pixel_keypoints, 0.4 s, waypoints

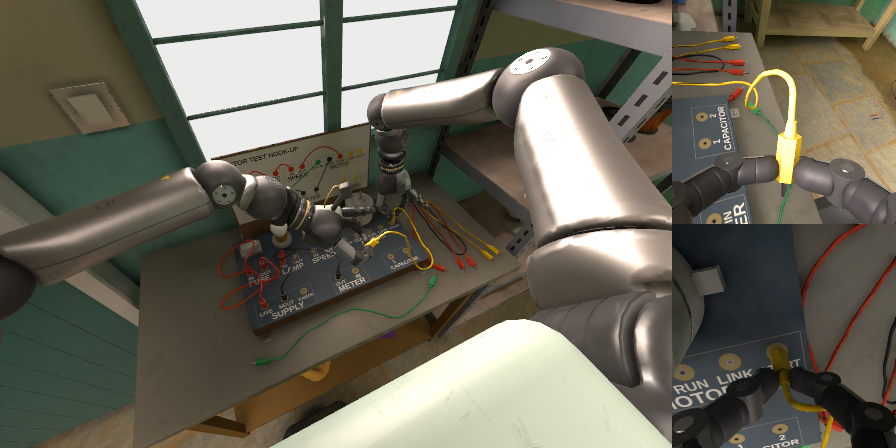R 173 -35 793, 16 75 64, 95 -30 12, 4, tips 0 -12 145, 23 99 133, 0 9 146, -23 95 136. L 71 46 548, 84 39 37, 5 63 -77, 7, tips 0 15 129, 23 -95 136, 0 -10 131, -23 -96 135. Base. Head -24 49. Camera 661, 0 -65 -76

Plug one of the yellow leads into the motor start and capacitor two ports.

R554436514554487513558485512t500505499i500499501m500492497r500504496 L483497504534535509532526498t500497498i500496497m500507496r500499500 B500499500
